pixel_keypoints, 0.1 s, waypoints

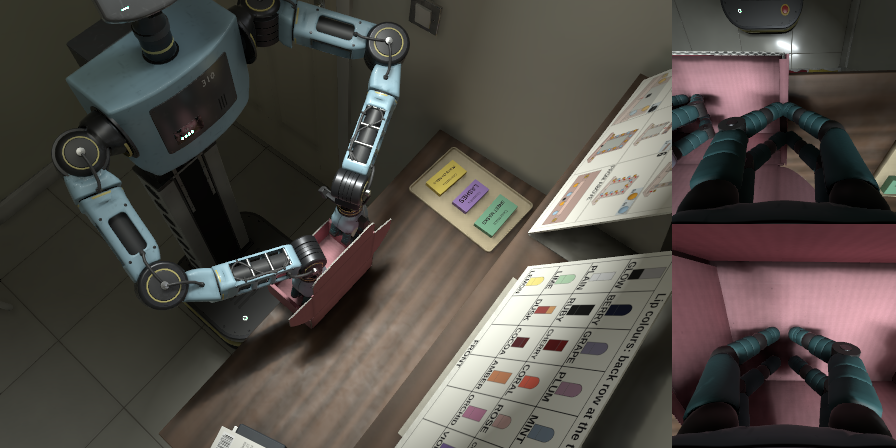R -59 170 1374, 1 46 89, 65 -68 34, 8, tips 19 -12 129, 19 12 129, -19 13 129, -19 -12 129. L 33 24 1369, 1 47 88, 67 -66 34, 0, tips 19 4 131, 19 -7 131, -19 -3 130, -19 7 131. Base. Camera 2151, -1 -46 -89

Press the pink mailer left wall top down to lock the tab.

R473576507471611505480596507t500497502i500503501m500503501r500496502 L513477499515509499510517499t500486493i500520489m500518491r500481490 B500500500
